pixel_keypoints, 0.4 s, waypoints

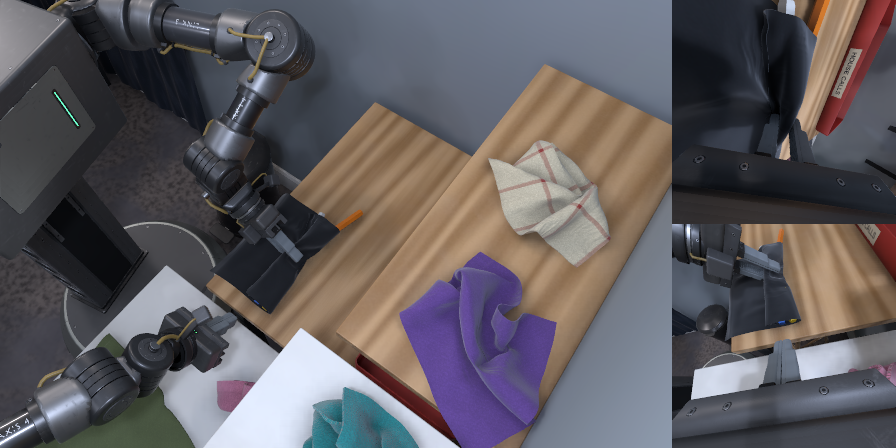R -199 179 1018, 45 -17 88, 79 53 -30, 0. L -87 63 1117, 63 70 34, 49 -2 -87, 16. Base. Camera 1842, -3 -47 -88

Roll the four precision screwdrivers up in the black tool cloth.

R348678500387637501397649499 L414478497459542492449541503 B500500500
